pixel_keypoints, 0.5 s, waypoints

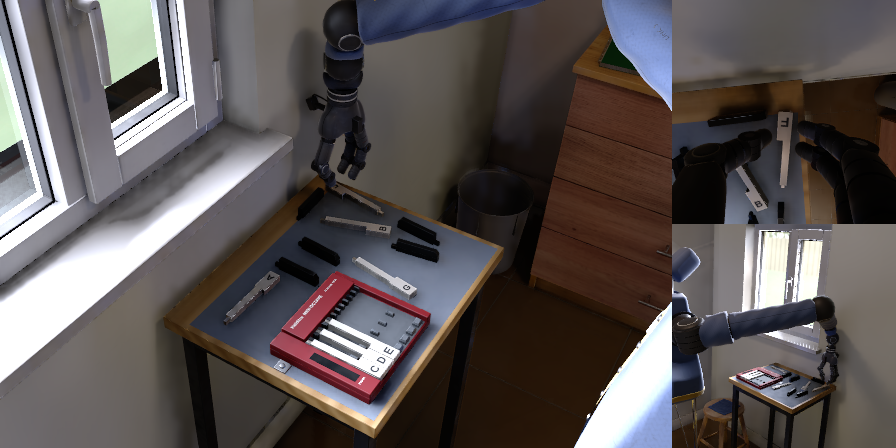R 7 -107 1734, -3 77 64, 66 -46 59, 31, tips 0 -27 176, 15 26 178, -15 26 179. Base. Camera 1098, 2 -76 -65

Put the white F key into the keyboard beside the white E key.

R504353502493434501511417503t500500500i500500500m500500500 B500500500
